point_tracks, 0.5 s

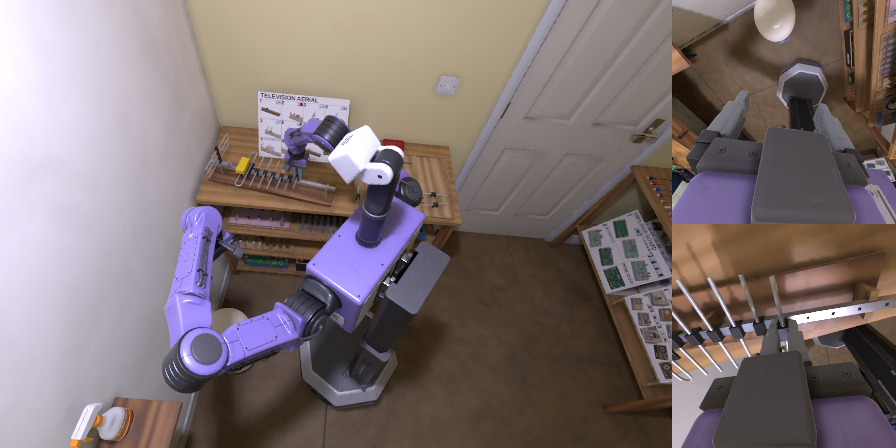R -167 -215 1488, -6 56 83, 97 21 -7, 15. L -337 112 998, -5 55 83, 59 -65 47, 94. Base. Camera 1233, 6 -55 -83
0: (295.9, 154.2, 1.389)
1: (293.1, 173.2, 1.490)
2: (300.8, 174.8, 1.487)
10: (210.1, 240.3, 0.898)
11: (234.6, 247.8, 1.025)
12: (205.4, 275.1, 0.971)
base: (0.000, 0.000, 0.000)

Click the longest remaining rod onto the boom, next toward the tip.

0: (296.2, 157.0, 1.403)
1: (294.9, 176.0, 1.503)
2: (299.3, 176.9, 1.502)
10: (210.1, 240.2, 0.898)
11: (234.6, 247.8, 1.025)
12: (205.4, 275.1, 0.971)
